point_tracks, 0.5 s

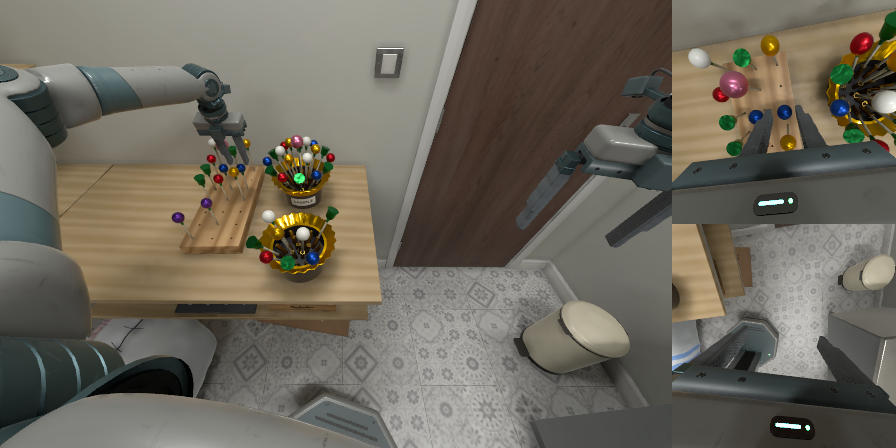R 395 8 419, 0 66 75, 96 21 -19, 128. L -327 -214 825, 1 50 87, 100 2 -2, 42. Base. Camera 644, 0 -67 -75
0: (631.3, 169.2, 0.329)
1: (519.8, 218.6, 0.433)
2: (618.8, 237.2, 0.405)
10: (222.6, 129.2, 0.720)
11: (246.3, 159.0, 0.824)
12: (227.8, 158.8, 0.825)
base: (0.000, 0.000, 0.000)

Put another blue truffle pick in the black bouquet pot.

0: (631.1, 169.1, 0.329)
1: (519.7, 218.4, 0.433)
2: (618.5, 237.0, 0.406)
10: (226.4, 139.9, 0.745)
11: (249.0, 167.4, 0.849)
12: (231.0, 167.2, 0.850)
